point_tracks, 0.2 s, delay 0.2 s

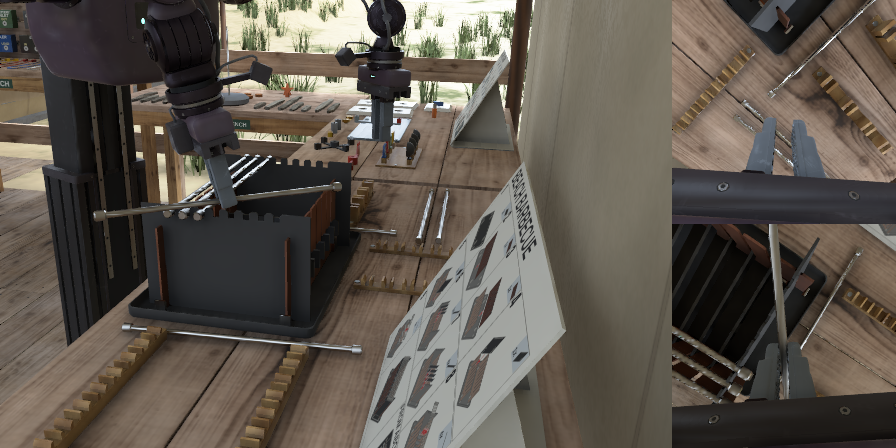R -146 -37 858, 19 88 43, 44 32 -84, 7. L 85 -169 1210, -2 94 34, -48 -31 82, 14. Base. Camera 457, 2 -94 -34
0: (199.0, 108.2, 0.806)
1: (221.6, 192.2, 0.869)
2: (227.6, 197.9, 0.847)
10: (383.1, 67.1, 1.169)
11: (375.4, 131.0, 1.224)
12: (385.2, 134.5, 1.196)
base: (0.000, 0.000, 0.000)

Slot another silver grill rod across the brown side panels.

0: (224.0, 96.3, 0.893)
1: (235.5, 172.5, 0.960)
2: (245.7, 174.8, 0.950)
10: (383.2, 67.2, 1.170)
11: (375.5, 131.0, 1.225)
12: (385.3, 134.6, 1.197)
